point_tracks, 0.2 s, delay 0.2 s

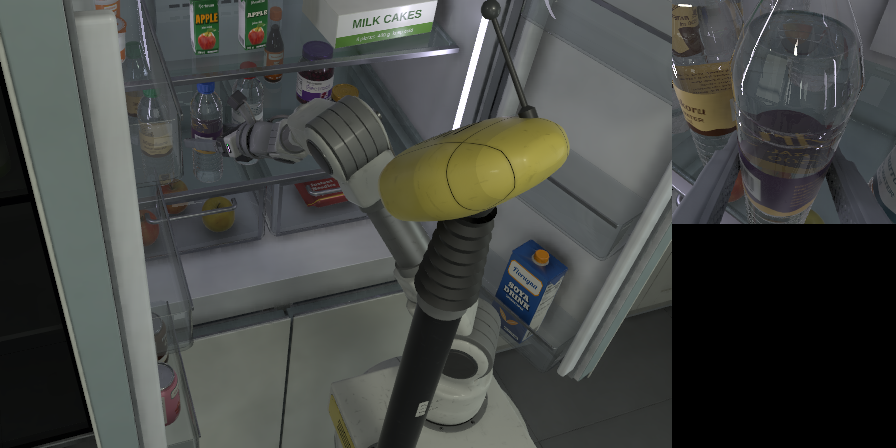R -260 -173 1429, -73 -13 67, 64 -49 60, 57. Camera 1001, 10 -71 -70
0: (241.5, 137.6, 1.349)
1: (187.3, 143.0, 1.406)
2: (216.5, 126.7, 1.452)

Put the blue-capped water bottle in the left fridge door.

0: (261.9, 149.2, 1.327)
1: (207.8, 152.9, 1.387)
2: (233.1, 138.1, 1.427)
